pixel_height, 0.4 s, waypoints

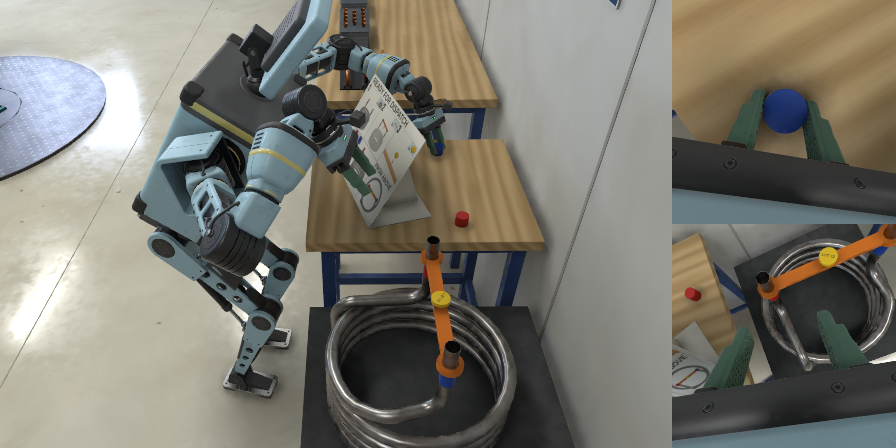R 52 686 969, 60 79 -12, -20 0 -98, 63. L 321 1009 1599, 35 88 -33, -69 0 -72, 37. Base. Camera 1027, -1 64 77, 100 2 0

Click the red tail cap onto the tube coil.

R402187260500457499500 L432113144500499500490 B500500500
